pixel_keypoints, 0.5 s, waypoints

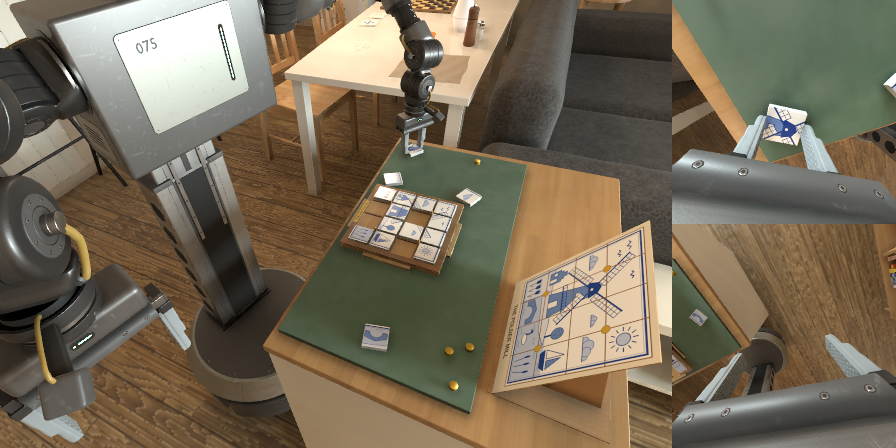R -213 159 390, 7 71 70, -66 56 -50, 110. L 246 -249 1224, 7 71 70, -88 38 -29, 50. Base. Camera 724, -7 -71 -70

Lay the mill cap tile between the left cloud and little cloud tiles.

L579326486568382488583373486 B500500500
